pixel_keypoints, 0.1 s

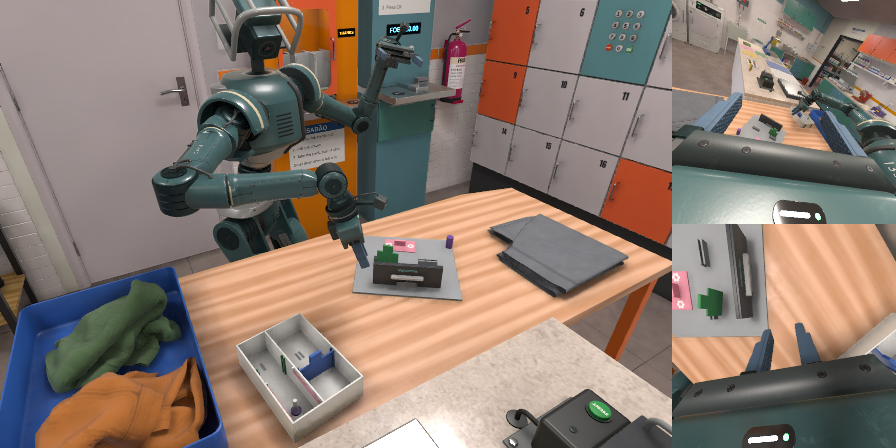R 62 77 929, 35 80 49, 5 51 -86, 31. L 208 -518 1272, 11 56 -82, -97 -10 -20, 110. Base. Camera 1536, -2 -86 -50

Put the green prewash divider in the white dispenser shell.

R518472555535526546534544549 L556242500 B500500500
